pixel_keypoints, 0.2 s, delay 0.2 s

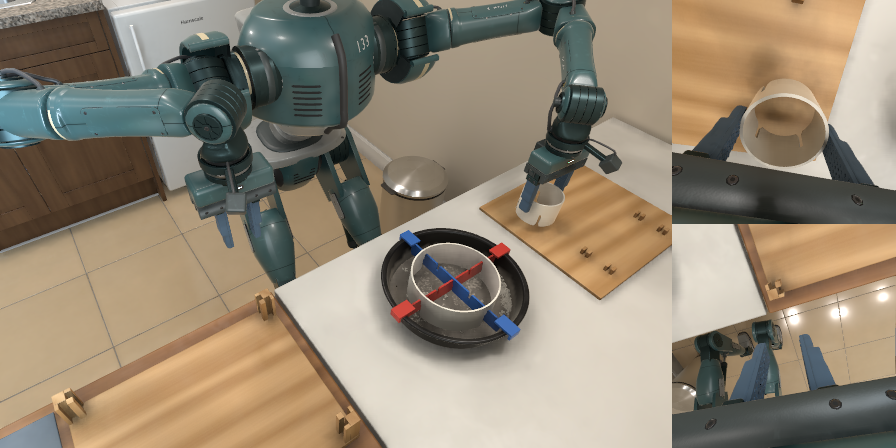R -144 14 692, 0 71 70, -86 35 -36, 34. L 411 -52 908, 0 71 71, -87 35 -34, 78. Base. Camera 663, 1 -71 -70

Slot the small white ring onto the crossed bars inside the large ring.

L725358431687453434717426441 B500500500
